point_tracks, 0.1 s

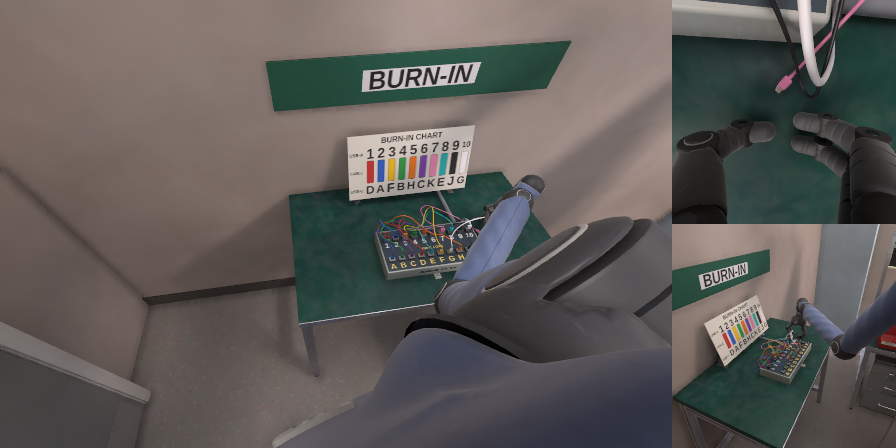R 614 21 1210, -6 54 84, -11 -84 53, 20, tips 0 -22 159, 15 20 160, -15 20 160. Base. Head -35 50. Camera 955, 0 -64 -77
0: (506.2, 210.9, 1.109)
1: (492.1, 232.5, 1.199)
2: (488.3, 224.0, 1.220)
3: (0.000, -0.022, 0.159)
4: (0.015, 0.020, 0.160)
5: (-0.015, 0.020, 0.160)
base: (0.000, 0.000, 0.000)
head: (-0.610, 0.874)

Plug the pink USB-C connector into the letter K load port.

0: (506.8, 212.0, 1.100)
1: (489.6, 231.0, 1.196)
2: (487.8, 225.9, 1.208)
3: (0.000, -0.011, 0.153)
4: (0.015, 0.011, 0.156)
5: (-0.015, 0.012, 0.156)
head: (-0.607, 0.873)
